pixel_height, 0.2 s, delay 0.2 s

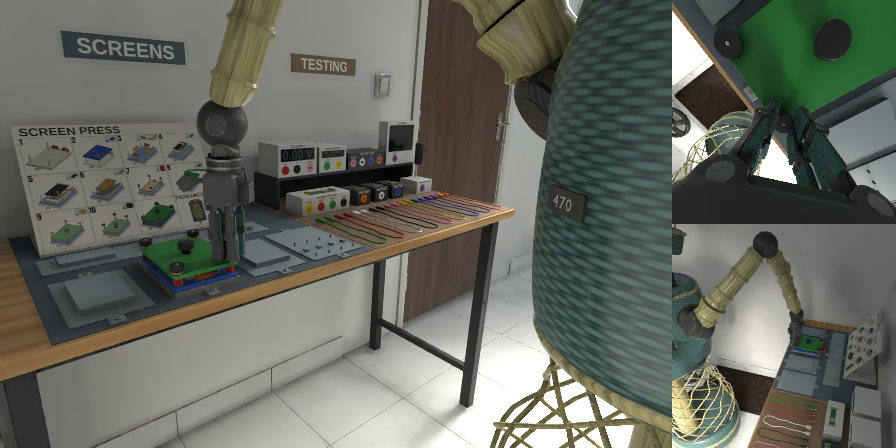R -196 286 770, 0 100 0, 13 0 99, 21. Base. Camera 349, 1 29 96, 100 -3 0

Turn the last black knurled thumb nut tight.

R227247063500499500515
